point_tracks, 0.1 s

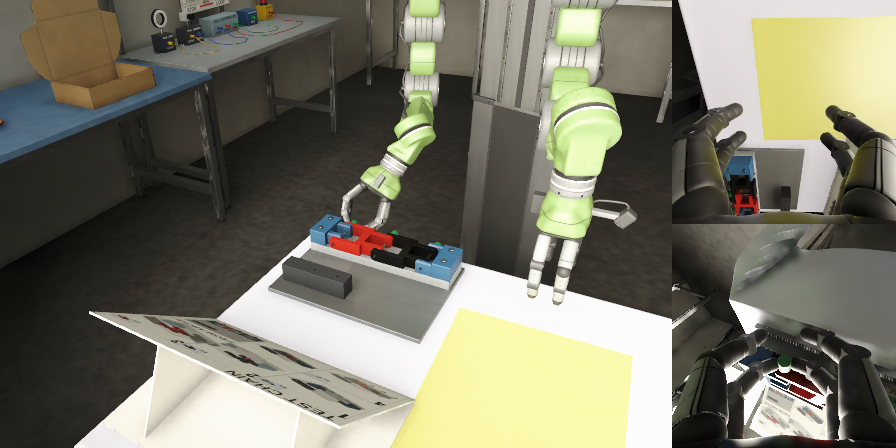R 45 -1 1276, -54 82 19, 80 57 -18, 36, tips 18 -26 147, 18 26 147, -18 14 143, -18 -13 143. L 344 79 855, 4 85 52, -50 46 -73, 92, tips 18 54 147, 18 -54 146, -18 -54 146, -18 54 147. Base. Camera 701, -4 -85 -52
0: (382.1, 180.3, 1.254)
1: (344.4, 216.0, 1.281)
2: (363.6, 229.4, 1.271)
3: (0.018, -0.026, 0.147)
4: (0.018, 0.026, 0.147)
5: (-0.018, 0.014, 0.143)
6: (-0.018, -0.013, 0.143)
10: (566.0, 206.6, 0.793)
11: (544.4, 292.3, 0.814)
12: (558.8, 254.5, 0.897)
13: (0.018, 0.054, 0.147)
14: (0.018, -0.054, 0.146)
15: (-0.018, -0.054, 0.146)
16: (-0.018, 0.054, 0.147)
base: (0.000, 0.000, 0.000)

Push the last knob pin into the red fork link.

0: (382.0, 180.3, 1.253)
1: (343.8, 215.7, 1.281)
2: (364.0, 229.9, 1.270)
3: (0.018, -0.028, 0.147)
4: (0.018, 0.028, 0.147)
5: (-0.018, 0.015, 0.143)
6: (-0.018, -0.014, 0.143)
10: (565.7, 206.8, 0.793)
11: (544.2, 292.5, 0.814)
12: (558.8, 254.6, 0.897)
14: (0.018, -0.055, 0.147)
15: (-0.018, -0.055, 0.147)
